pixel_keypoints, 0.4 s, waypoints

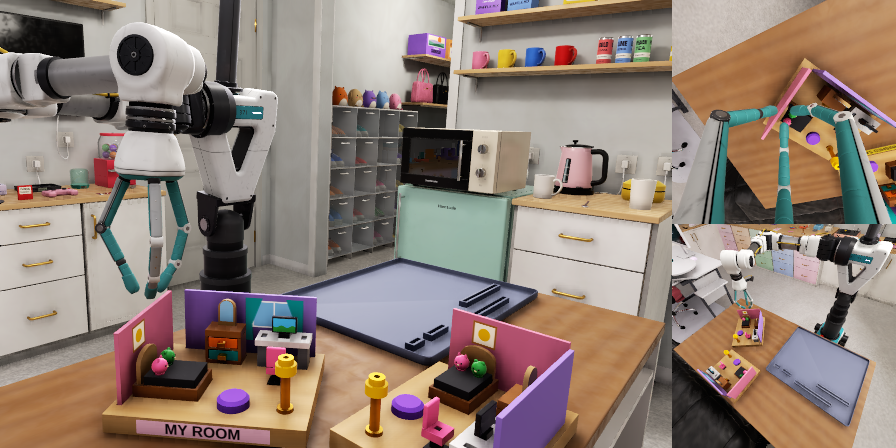R -250 82 678, -8 98 16, 100 8 -2, 23, tips 0 -18 199, 15 9 199, -15 9 199. Base. Camera 374, 3 -98 -20

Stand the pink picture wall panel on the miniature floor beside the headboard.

R315425482278561468349564495t500475500i522513500m478513500 B500500500
